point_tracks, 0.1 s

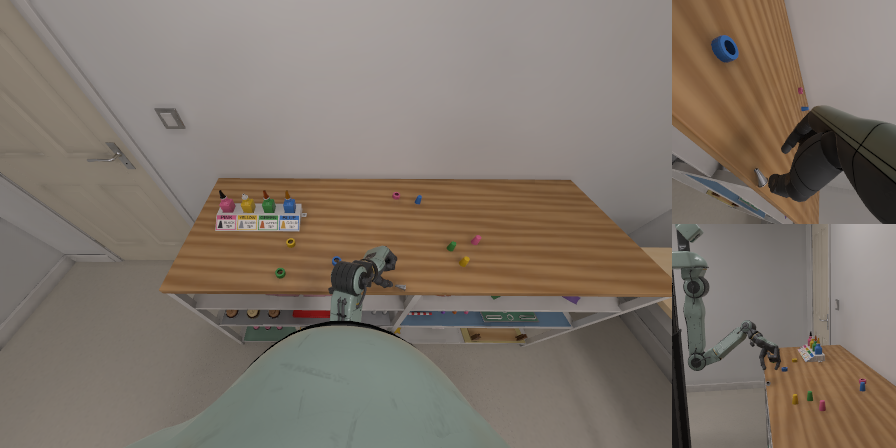R 174 168 744, 62 56 55, 12 -76 64, 24, tips 19 26 149, 20 87 150, 8 52 89, -13 49 79. Base. Head 5 50. Camera 758, 0 -64 -77
0: (367.8, 256.4, 0.678)
1: (387.6, 279.8, 0.729)
2: (387.2, 267.8, 0.758)
3: (0.019, 0.026, 0.149)
4: (0.020, 0.087, 0.150)
5: (0.008, 0.052, 0.089)
6: (-0.013, 0.049, 0.079)
base: (0.000, 0.000, 0.000)
head: (0.080, 0.879)

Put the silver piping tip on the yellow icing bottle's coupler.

0: (372.9, 257.4, 0.694)
1: (395.3, 280.9, 0.734)
2: (395.6, 269.1, 0.761)
3: (0.020, 0.027, 0.149)
head: (0.082, 0.880)
